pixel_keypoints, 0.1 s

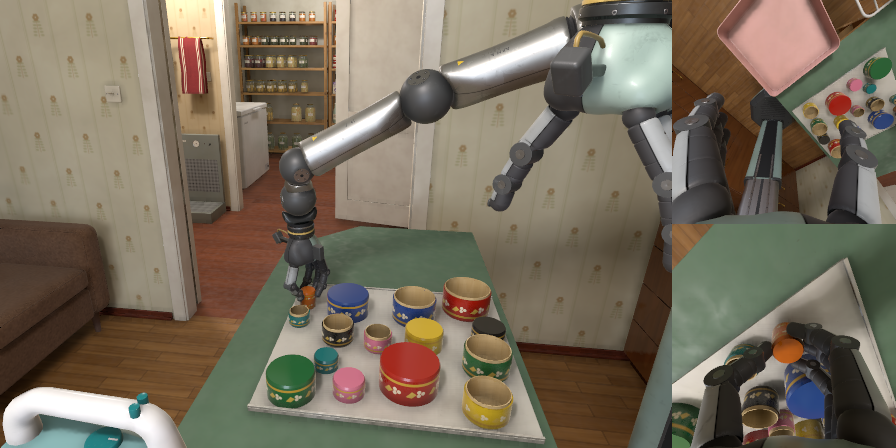R -69 157 1027, 5 91 40, 62 -34 70, 30, tips 0 -21 144, 23 12 144, 0 27 147, -23 14 145. L 206 -7 367, 0 93 36, -63 -28 73, 126, tips 0 76 145, 23 -74 147, 0 -74 147, -23 -74 147. Base. Camera 564, 0 -93 -36

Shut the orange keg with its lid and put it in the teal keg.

R465520492464594498474584487t500517494i500498499m500476493r500495498 L774259502663456501846526502 B500500500
